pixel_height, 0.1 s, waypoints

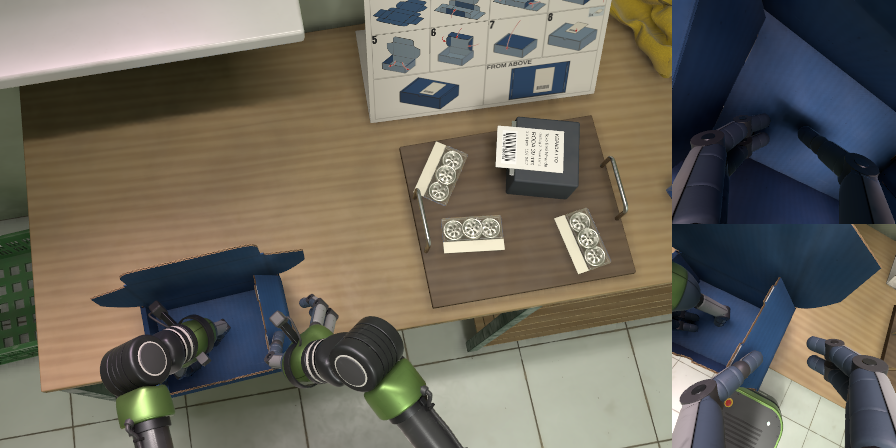R -69 1218 180, -24 83 51, 73 -20 66, 48, tips 0 -32 145, 12 33 147, -12 33 147. L -230 1335 153, 0 100 1, 76 -1 66, 30, tips 0 24 145, 12 -23 146, -12 -23 146. Base. Camera 1354, 0 96 27, 100 0 0

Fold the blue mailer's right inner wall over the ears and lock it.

R283327108465540525503t500497500i500500500m500500500 L202351012501501499505t500501500i500498502m500495502 B500500500
